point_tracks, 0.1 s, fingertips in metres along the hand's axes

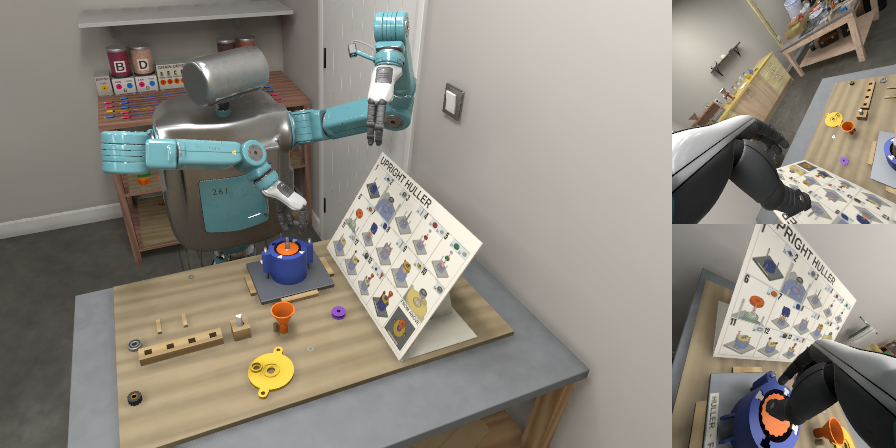R -112 12 1291, -1 83 55, 93 21 -29, 14, tips 15 26 125, 15 68 126, 6 44 74. L 89 -203 1089, -1 83 56, 14 -55 82, 68, tips 15 -5 124, 23 -88 126, 7 -88 125. Base. Camera 881, 1 -83 -55
0: (290.5, 187.6, 1.225)
1: (286.2, 226.4, 1.296)
2: (298.2, 229.2, 1.286)
3 thumb: (0.015, 0.026, 0.125)
4 index: (0.015, 0.068, 0.126)
5 middle: (0.006, 0.044, 0.074)
10: (378.5, 76.1, 1.023)
11: (376.7, 122.8, 1.126)
12: (373.8, 138.7, 1.053)
13 thumb: (0.015, -0.005, 0.124)
14 index: (0.023, -0.088, 0.126)
15 middle: (0.007, -0.088, 0.125)
base: (0.000, 0.000, 0.000)

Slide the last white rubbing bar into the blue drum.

0: (283.1, 189.0, 1.188)
1: (279.8, 228.2, 1.262)
2: (290.7, 232.2, 1.248)
3 thumb: (0.015, 0.026, 0.124)
10: (378.4, 76.1, 1.023)
11: (376.7, 122.8, 1.126)
12: (373.8, 138.7, 1.053)
15 middle: (0.007, -0.087, 0.125)
